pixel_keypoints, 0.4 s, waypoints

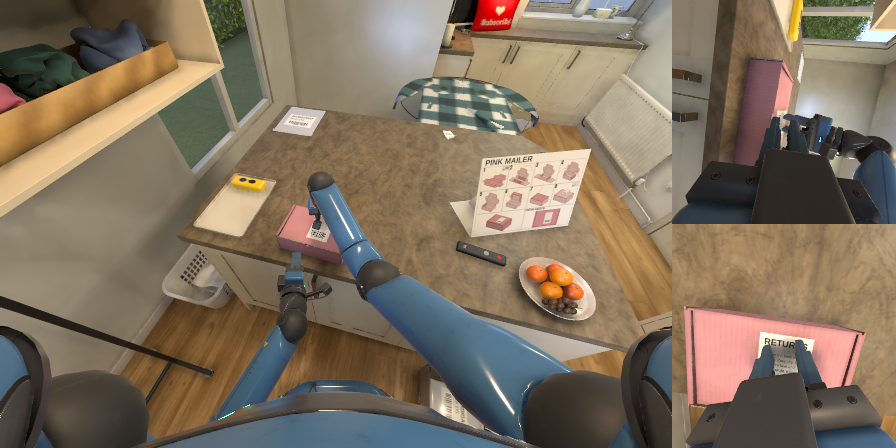R -43 -21 888, 0 41 91, 100 -1 0, 32. L -123 108 748, -9 -59 80, 8 -81 -59, 13. Base. Head 0 52. Camera 1686, 0 -62 -78

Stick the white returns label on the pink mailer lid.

R486467497481491497492491497 L452593503455537496455555509 B500500500
